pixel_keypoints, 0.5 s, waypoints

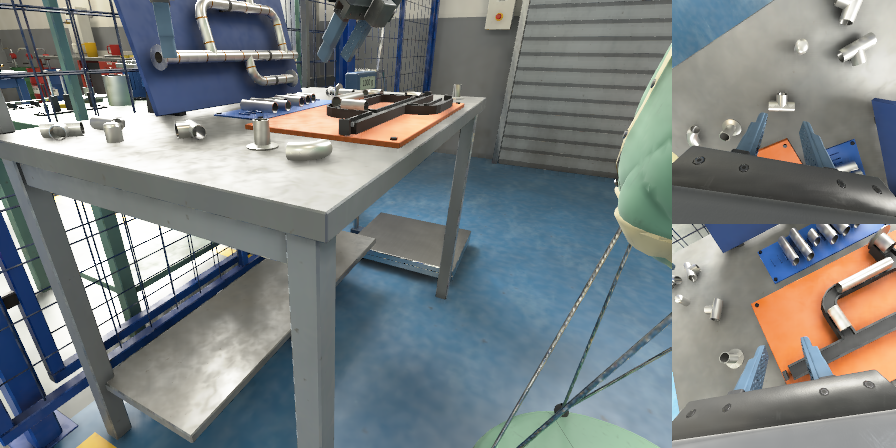R 2 -285 615, -45 53 72, 68 -31 66, 46. L -267 -279 592, 0 90 43, -38 -40 83, 46. Camera 943, 1 -90 -43

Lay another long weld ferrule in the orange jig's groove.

R480167368421267389455265398 L318121500333238500333238500
